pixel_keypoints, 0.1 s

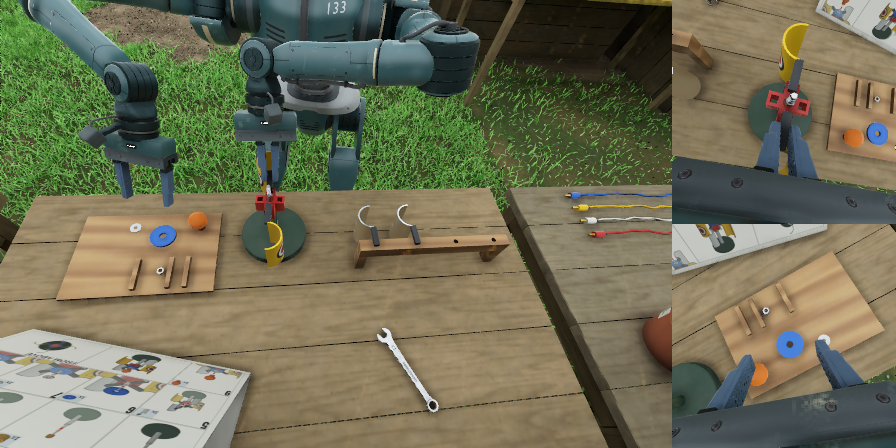R -376 -57 626, -16 86 48, -98 -20 2, 74. L -135 -100 637, -4 87 48, -99 2 -12, 11. Base. Camera 1462, 10 -54 -84

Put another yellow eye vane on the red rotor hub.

R304367500 L430338508429428508439428506 B500500500
